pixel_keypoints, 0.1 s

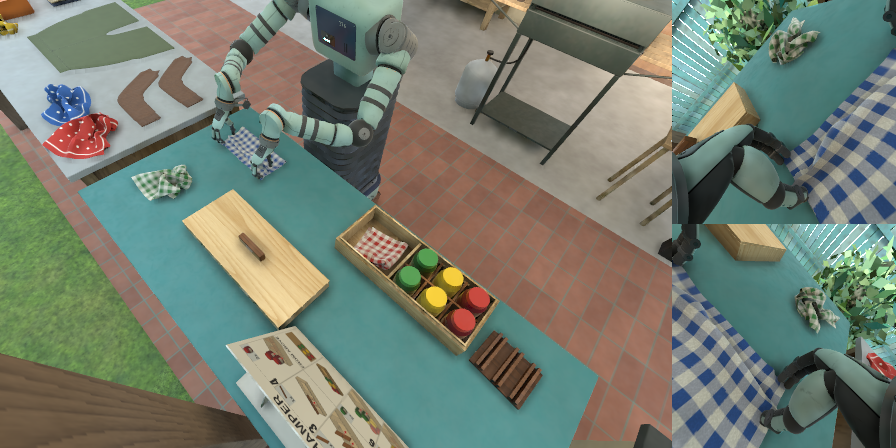R -413 -332 1199, 7 43 90, -68 69 -27, 39, tips 12 13 105, 17 65 105, 3 65 105. L -254 -194 1120, 7 42 90, 67 -69 27, 40, tips 13 -13 105, 18 -65 106, 3 -65 105. Base. Camera 1646, 7 -55 -83

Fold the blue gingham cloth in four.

R378333496398360498384376495t501499500i500501500m500501500 L417383495434407497420425494t500501500i500499500m500500500
